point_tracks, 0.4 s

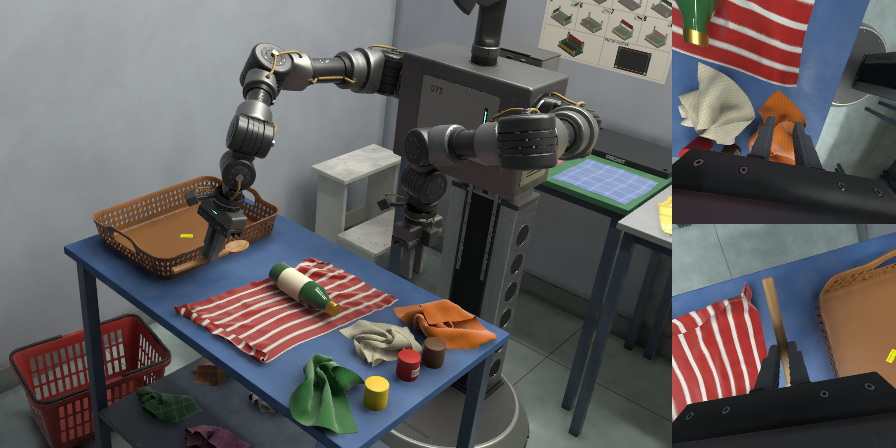R -277 65 1669, -34 86 37, -66 -50 56, 13. L 166 98 1641, -7 88 46, 71 -28 64, 26. Base. Camera 947, 7 -88 -47
0: (224.7, 205.1, 1.624)
1: (213.5, 256.7, 1.660)
2: (205.0, 248.8, 1.678)
10: (417.9, 218.9, 1.586)
11: (418.2, 264.7, 1.656)
12: (404.6, 271.4, 1.627)
base: (0.000, 0.000, 0.000)

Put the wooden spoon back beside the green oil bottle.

0: (243.5, 201.7, 1.614)
1: (228.4, 250.7, 1.657)
2: (225.2, 245.4, 1.671)
10: (417.8, 218.9, 1.586)
11: (418.1, 264.7, 1.656)
12: (404.5, 271.4, 1.627)
